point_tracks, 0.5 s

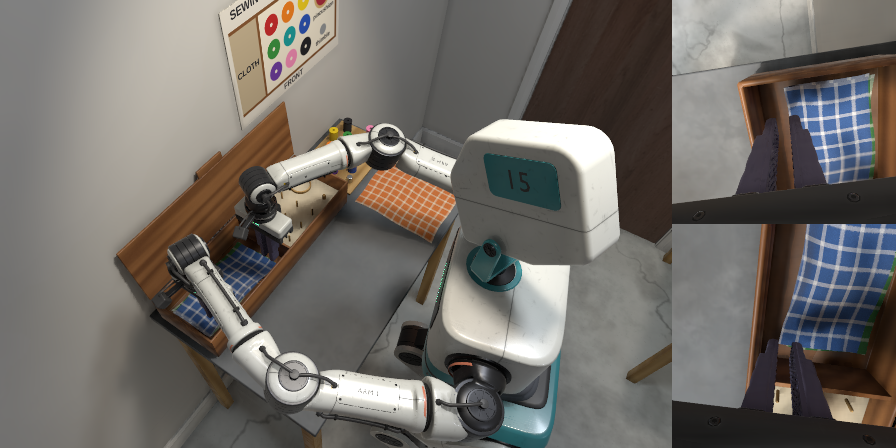R -164 71 1196, -1 58 81, -83 -45 31, 14. L -274 206 1102, -1 58 81, -83 -45 32, 14. Base. Camera 1107, 1 -58 -81
0: (263.7, 223.5, 1.099)
1: (274.4, 254.9, 1.191)
2: (263.5, 248.3, 1.202)
10: (203.7, 288.6, 1.004)
11: (209.3, 309.5, 1.107)
12: (220.5, 317.2, 1.096)
base: (0.000, 0.000, 0.000)

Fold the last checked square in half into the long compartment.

0: (262.8, 217.6, 1.081)
1: (273.8, 249.9, 1.173)
2: (262.7, 243.3, 1.184)
10: (201.4, 283.3, 0.985)
11: (207.2, 305.2, 1.088)
12: (218.7, 312.9, 1.078)
